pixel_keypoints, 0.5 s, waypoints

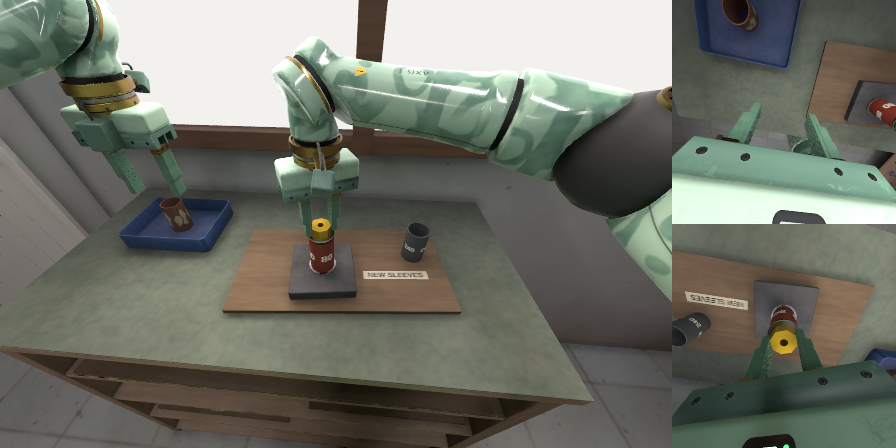R -26 2 414, 0 75 66, -93 24 -28, 33. L -290 -61 392, 0 76 65, 99 7 -7, 62. Base. Head 6 41. Camera 415, 0 -76 -66

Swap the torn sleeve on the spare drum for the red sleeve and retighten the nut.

R480405502488505472480498532 L276323501345444501298440502 B500500500
